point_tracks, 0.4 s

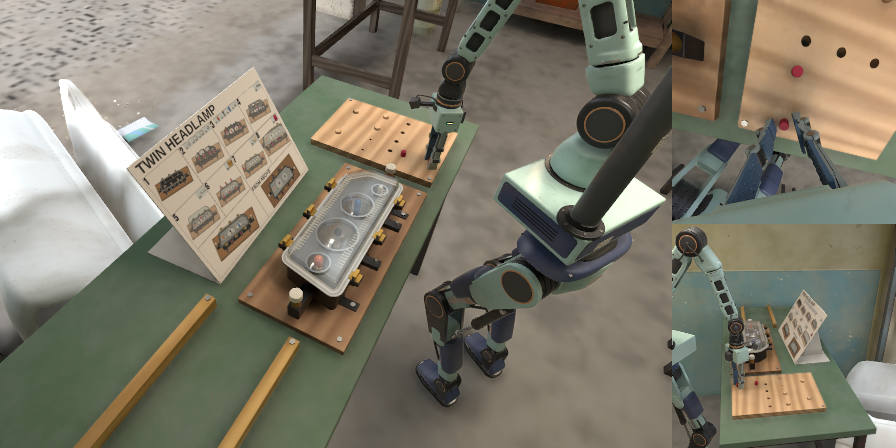R 273 -188 1198, -6 66 75, -7 -75 66, 31. Base. Camera 765, 6 -67 -74
0: (441.0, 121.8, 1.109)
1: (432.6, 163.0, 1.181)
2: (428.7, 151.5, 1.215)
base: (0.000, 0.000, 0.000)

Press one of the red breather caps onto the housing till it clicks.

0: (441.0, 121.9, 1.108)
1: (431.4, 159.6, 1.191)
2: (429.8, 155.0, 1.205)
